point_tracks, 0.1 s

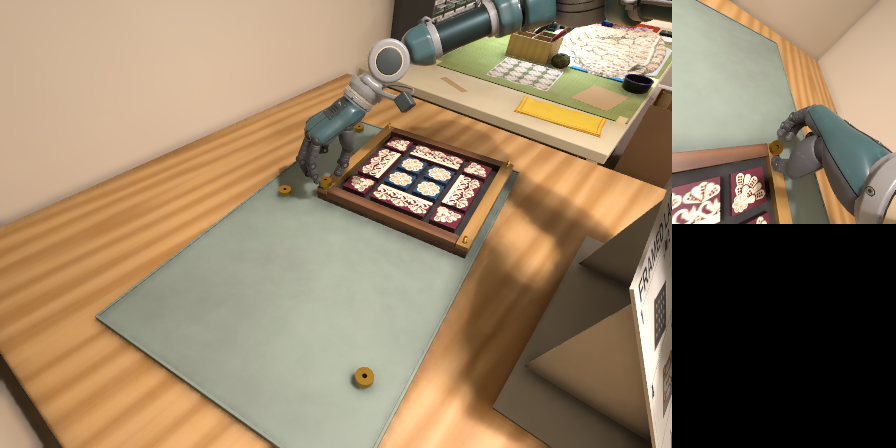R -17 -97 798, -7 76 65, -91 21 -35, 32, tips 14 24 124, 24 70 125, 6 71 125, -10 40 66, -21 39 59. Base. Camera 522, 3 -75 -66
0: (330.2, 112.4, 0.720)
1: (338.6, 169.1, 0.807)
2: (313.2, 173.7, 0.789)
3: (0.014, 0.024, 0.124)
4: (0.024, 0.070, 0.125)
5: (0.006, 0.071, 0.125)
6: (-0.010, 0.040, 0.066)
7: (-0.021, 0.039, 0.059)
base: (0.000, 0.000, 0.000)

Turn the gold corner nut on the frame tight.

0: (330.0, 112.5, 0.721)
1: (337.1, 167.9, 0.811)
2: (314.9, 175.9, 0.786)
3: (0.015, 0.024, 0.124)
5: (0.006, 0.071, 0.126)
7: (-0.021, 0.039, 0.060)
